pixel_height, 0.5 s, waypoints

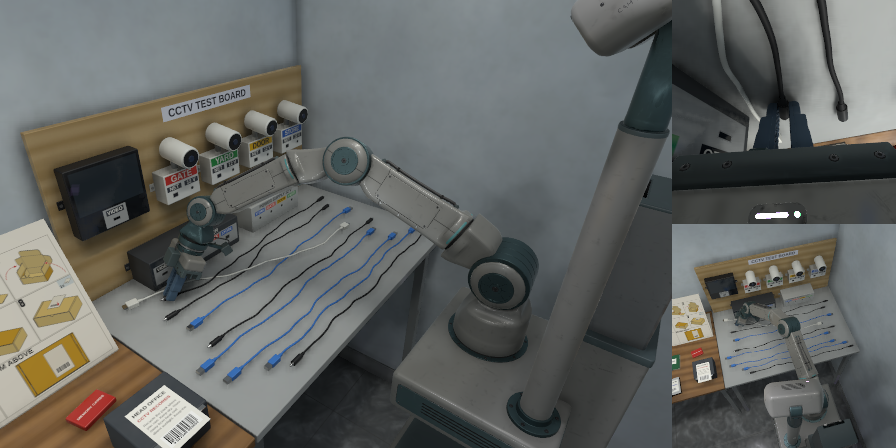R -376 702 849, -42 86 -28, 57 1 -82, 11. Base. Camera 717, 1 51 86, 100 -3 0

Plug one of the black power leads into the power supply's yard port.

R167276063500501500489 B500500500
